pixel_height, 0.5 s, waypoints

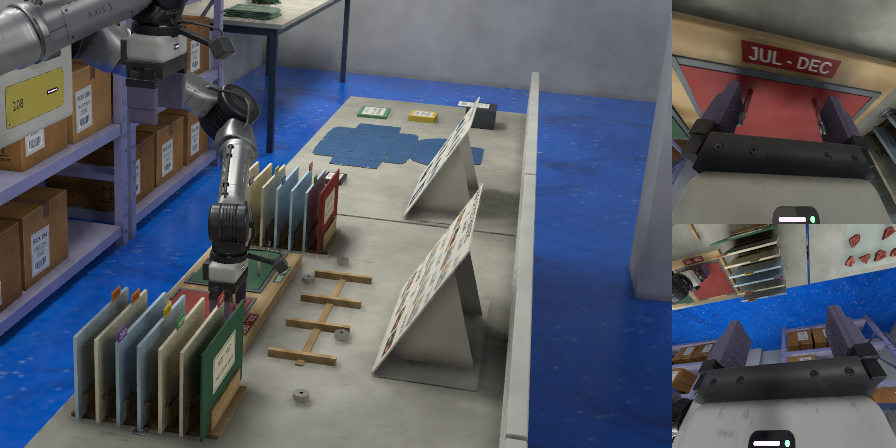R -230 322 1369, 0 100 0, -20 0 -98, 94. L -161 808 1782, 2 100 0, -19 0 -98, 94. Base. Camera 862, 2 33 94, 100 -6 0

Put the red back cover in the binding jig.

R157106540 L227270131501500502500 B500500500
